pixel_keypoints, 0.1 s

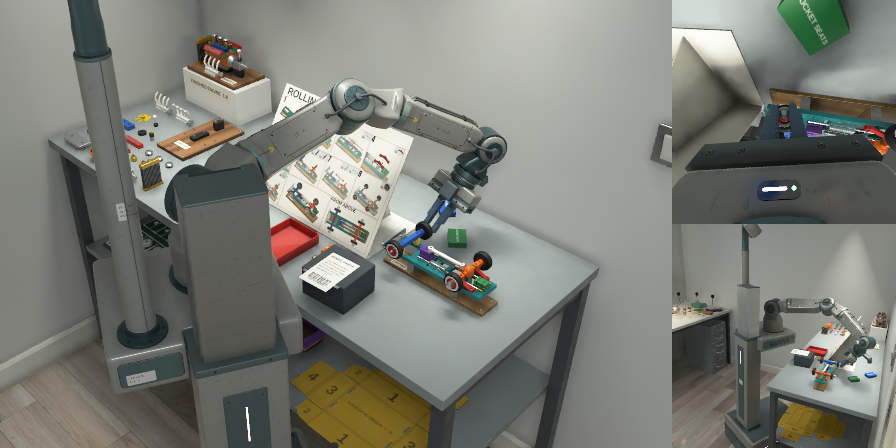R 220 2 1858, -54 80 26, 69 60 -40, 14. Base. Camera 1134, 0 -82 -57

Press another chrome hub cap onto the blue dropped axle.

R624436500591496499597503502 B500500500
